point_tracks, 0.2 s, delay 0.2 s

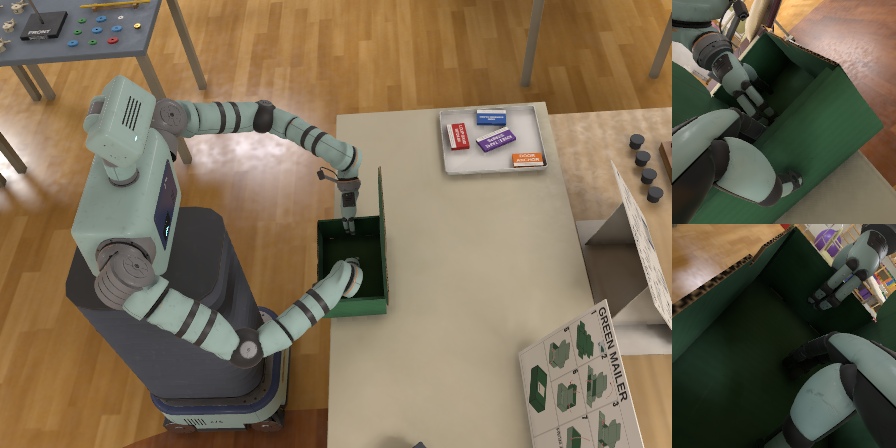R 44 155 1754, 11 58 81, 16 -81 56, 77, tips 10 -10 102, 17 83 105, 3 77 105. L 39 9 1827, 11 64 76, -4 -76 65, 5, tips 12 -33 103, 17 -50 104, 4 -51 104. Base. Camera 1519, -11 -59 -80
0: (347.0, 256.2, 1.657)
1: (348.5, 295.6, 1.727)
2: (353.8, 264.8, 1.781)
3: (0.010, -0.010, 0.102)
4: (0.017, 0.083, 0.105)
5: (0.003, 0.077, 0.105)
10: (344.3, 197.7, 1.736)
11: (348.4, 222.8, 1.835)
12: (348.9, 229.5, 1.819)
13: (0.012, -0.033, 0.103)
14: (0.017, -0.050, 0.104)
15: (0.004, -0.051, 0.104)
base: (0.000, 0.000, 0.000)

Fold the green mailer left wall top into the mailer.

0: (347.4, 253.1, 1.642)
1: (348.9, 292.3, 1.715)
2: (354.6, 259.6, 1.768)
3: (0.013, -0.010, 0.103)
4: (0.017, 0.090, 0.104)
5: (0.004, 0.094, 0.105)
10: (344.7, 201.5, 1.735)
11: (348.4, 224.6, 1.837)
12: (348.8, 230.3, 1.825)
13: (0.014, -0.034, 0.103)
14: (0.017, -0.047, 0.103)
15: (0.004, -0.050, 0.103)
